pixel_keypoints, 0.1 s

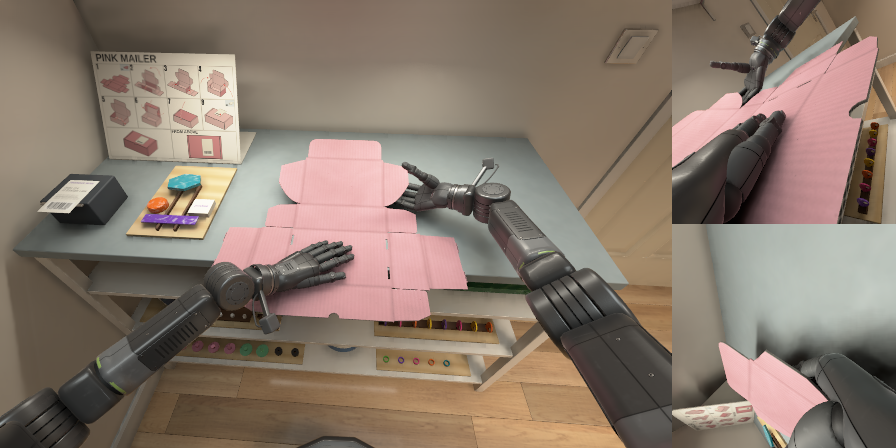R 155 -122 757, -90 -44 -3, -14 21 97, 96, tips 15 -12 123, 21 107 124, 4 106 125, -13 107 122, -28 104 102. L -38 146 693, 34 50 80, -74 66 -10, 33, tips 56 -104 74, 27 -146 94, 4 -157 97, -18 -148 93, -40 -125 82. Base. Head 2 45. Camera 1409, 0 -69 -72

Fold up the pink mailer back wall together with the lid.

R604452483571412473554432479t500500500i501498501m500500500r500500500l500500500 L462566514476607510488590510t499500500i499504505m500508509r500507508l500504504 B500500500 E499499
